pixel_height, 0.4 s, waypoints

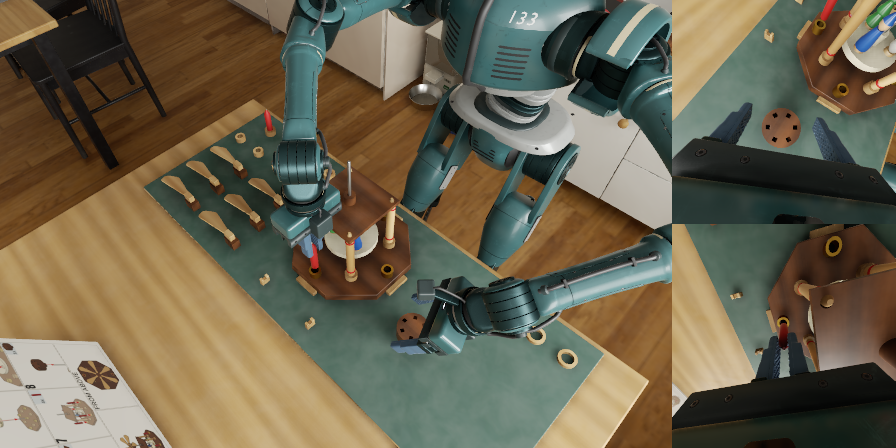R -74 714 499, 1 100 0, 72 0 69, 12. L 90 764 375, -56 78 28, 44 -1 90, 85. Base. Camera 833, -4 79 61, 100 5 0

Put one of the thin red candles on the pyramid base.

R310246115500501501488 L409321069 B500500500
